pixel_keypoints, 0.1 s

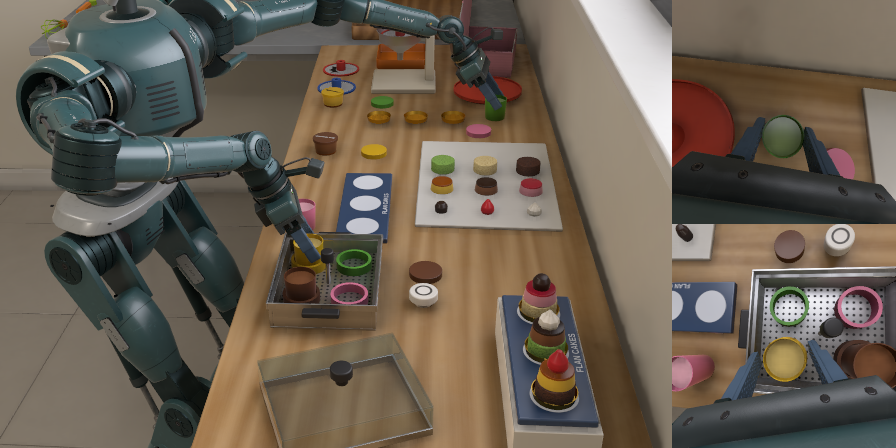R -46 34 1471, 46 72 51, 16 50 -85, 65. L 390 -302 2042, 60 75 28, -24 50 -83, 52. Base. Camera 838, -4 -86 -51

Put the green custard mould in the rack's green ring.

R439451500 L632253500658320502660306499 B500500500
